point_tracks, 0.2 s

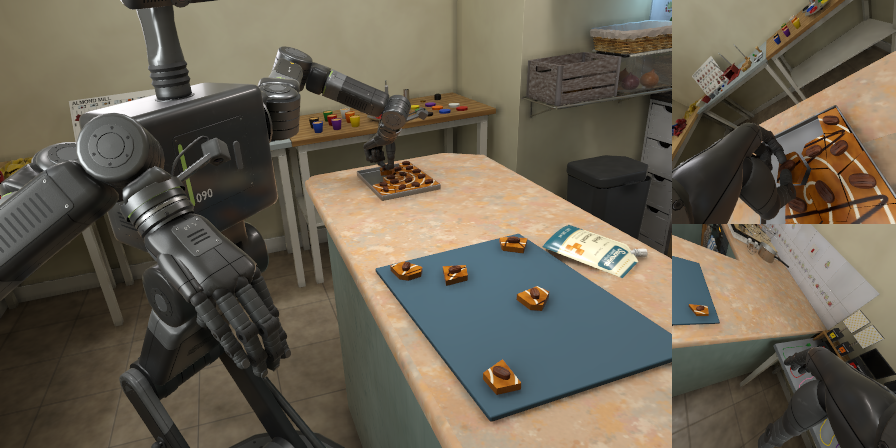R -105 118 548, 10 90 42, 79 18 -59, 96, tips 15 -12 123, 21 106 124, 4 106 125, -13 107 122, -28 104 102. L 148 -166 1549, 10 90 42, 46 33 -83, 3, tips 18 -33 107, 19 -57 109, 6 -45 63, -10 -43 56, -22 -42 51. Base. Camera 1458, -10 -90 -42
0: (215.4, 232.7, 0.497)
1: (203.5, 316.6, 0.582)
2: (276.8, 349.9, 0.514)
3: (0.015, -0.012, 0.123)
4: (0.021, 0.106, 0.124)
5: (0.004, 0.106, 0.125)
6: (-0.013, 0.107, 0.122)
7: (-0.028, 0.104, 0.102)
10: (381.0, 130.1, 1.499)
11: (385.5, 169.5, 1.540)
12: (381.6, 167.7, 1.558)
13: (0.018, -0.033, 0.107)
14: (0.019, -0.057, 0.109)
15: (0.006, -0.045, 0.063)
16: (-0.010, -0.043, 0.056)
17: (-0.022, -0.042, 0.051)
base: (0.000, 0.000, 0.000)

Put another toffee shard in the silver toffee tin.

0: (216.0, 232.6, 0.497)
1: (204.1, 316.5, 0.582)
2: (277.4, 349.8, 0.514)
10: (381.9, 133.4, 1.503)
11: (386.1, 172.5, 1.545)
12: (382.5, 170.9, 1.561)
13: (0.019, -0.040, 0.103)
14: (0.020, -0.048, 0.104)
16: (-0.010, -0.043, 0.055)
17: (-0.021, -0.041, 0.052)
